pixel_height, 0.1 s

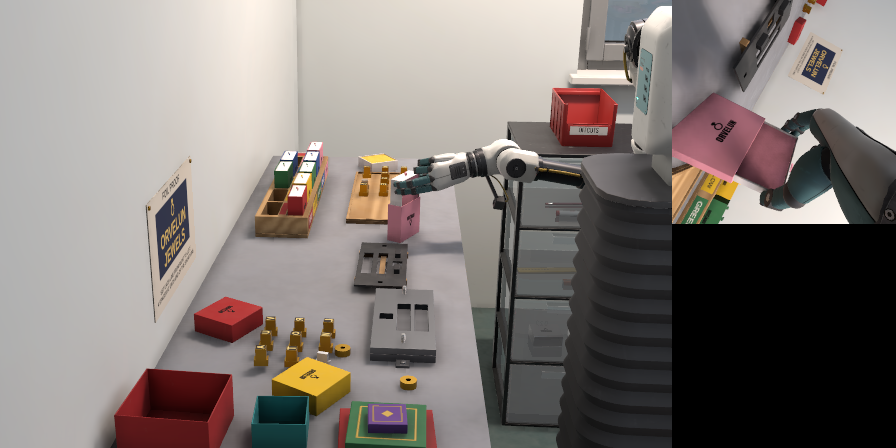R 169 603 1964, -81 25 54, -55 0 -83, 80, tips 15 0 124, 24 94 125, 7 95 125, -10 43 56, -22 42 51. Base. Camera 738, 0 34 94, 100 0 0

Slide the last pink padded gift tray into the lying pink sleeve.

R409182133500500500485t502515500i500492501m500492500r500500500l500500500 B500500500
